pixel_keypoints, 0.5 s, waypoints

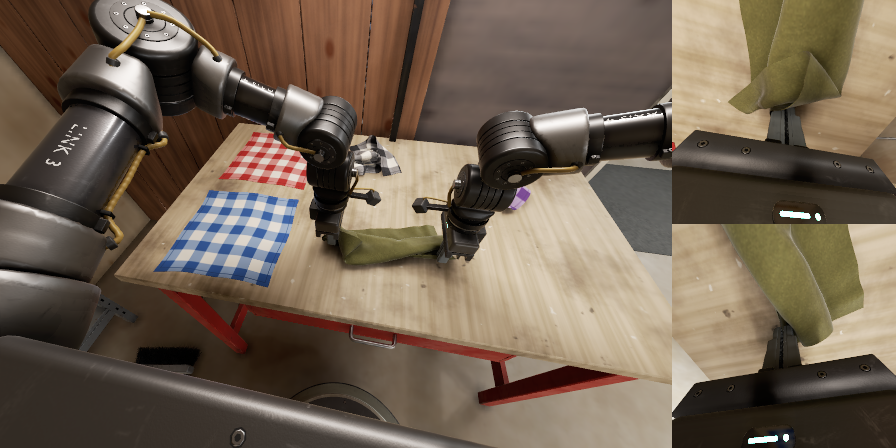R 243 73 580, 0 64 77, 18 -76 62, 2. L -9 34 613, 0 63 77, -18 76 -62, 2. Base. Camera 1338, 0 -64 -77

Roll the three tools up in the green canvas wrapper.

R623479538604534536604526528 L497453534496508533498501525 B500500500
